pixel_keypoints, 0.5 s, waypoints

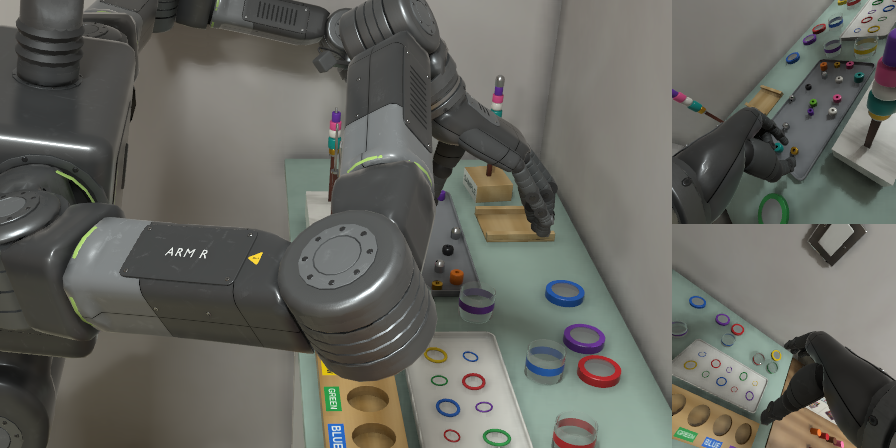R 143 -9 1123, -4 88 48, 100 0 8, 96, tips 15 -12 123, 21 106 124, 4 106 125, -13 107 122, -28 104 102. L 75 -81 1739, -12 94 33, -90 -25 36, 11, tips 15 -28 124, 15 -65 125, 6 -44 74, -10 -41 65, -21 -39 59. Base. Camera 1584, 4 -87 -48

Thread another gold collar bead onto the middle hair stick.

R653320500 L562340505542448505560455505t500500500i500500500m500500499r500500500l501500500 B500500500
